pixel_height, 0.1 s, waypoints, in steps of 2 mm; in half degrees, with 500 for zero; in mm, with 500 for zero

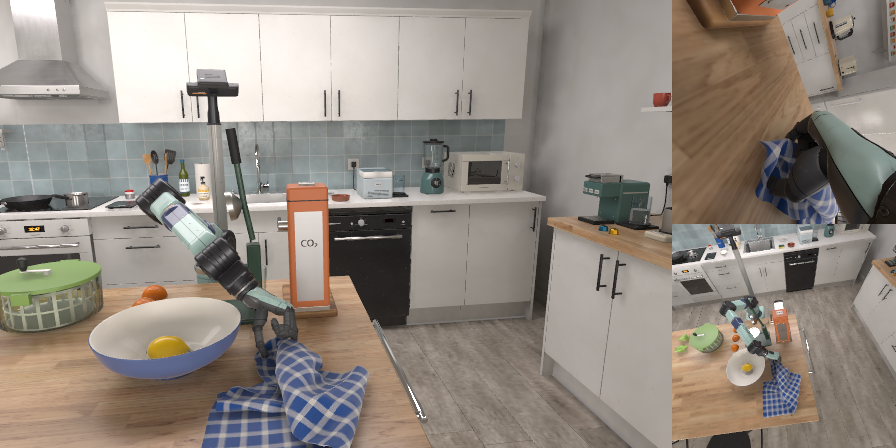R -128 471 886, 13 89 -43, 96 -1 26, 28, tips 15 15 124, 15 72 125, 6 43 74, -10 40 66, -22 39 60. Camera 1396, 0 22 98, 100 1 0

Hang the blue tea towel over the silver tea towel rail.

R278348462501500499491t500506500i500494500m500500500r500500500l500500500
